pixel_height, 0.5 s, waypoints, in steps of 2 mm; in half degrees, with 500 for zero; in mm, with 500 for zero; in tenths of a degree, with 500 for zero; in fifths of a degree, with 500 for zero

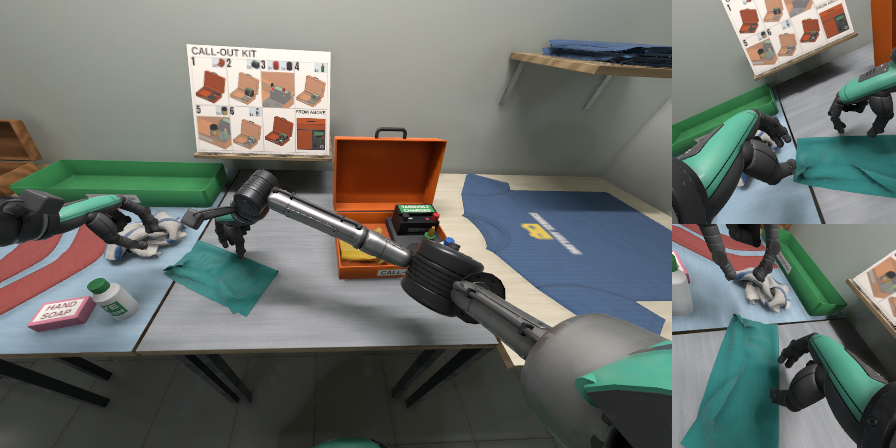R -228 413 367, -9 99 -10, -72 1 69, 40, tips 15 19 125, 23 74 126, 6 75 126, -10 40 66, -21 39 60. L -377 342 329, 30 94 18, 7 17 -98, 26, tips 15 -26 124, 23 -67 125, 6 -68 125, -10 -40 66, -22 -39 60. Base. Head -16 33. Camera 1278, 3 66 75, 100 -4 0

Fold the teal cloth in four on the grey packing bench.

R222252412505459501501t500500500i500500500m500500500r500500500l500500500 L145235468500500500499t500500500i500499500m500500500r500500500l500500500 B500500500 E500500
